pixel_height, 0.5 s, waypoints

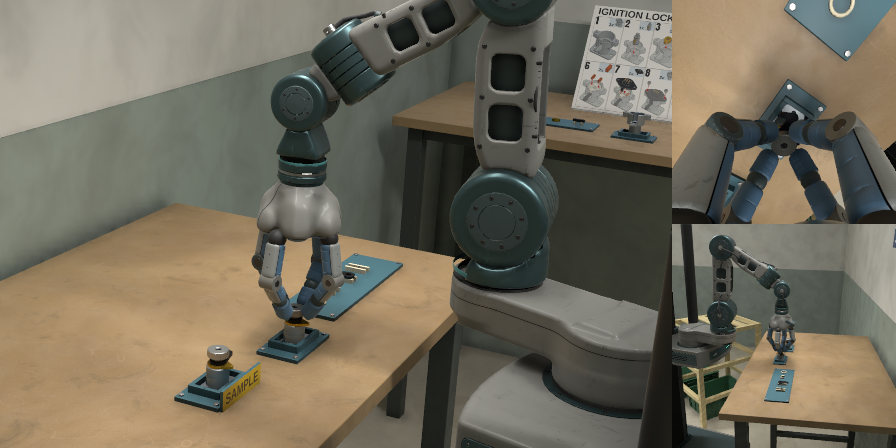R -22 531 1325, 0 100 0, 83 0 -56, 22, tips 0 -20 158, 20 0 158, 0 21 158, -21 0 158. Camera 594, 2 31 95, 100 -6 0

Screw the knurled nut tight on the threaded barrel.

R295300062500501500482t500511495i484500492m500483491r515500492
